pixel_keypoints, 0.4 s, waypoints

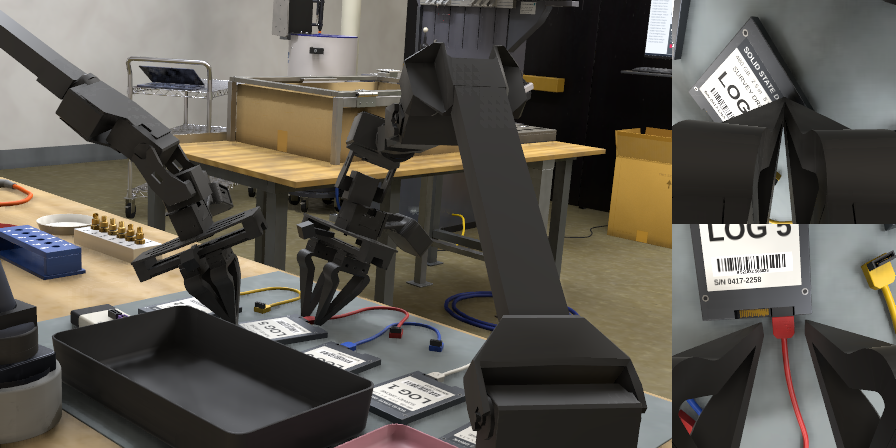R -22 103 1088, -35 94 3, -52 -22 83, 28. L -115 104 1038, 39 90 19, -91 35 21, 0. Camera 1206, 5 -97 -22

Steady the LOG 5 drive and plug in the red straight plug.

R519471499496625494473606500 L352493500389642500405633500
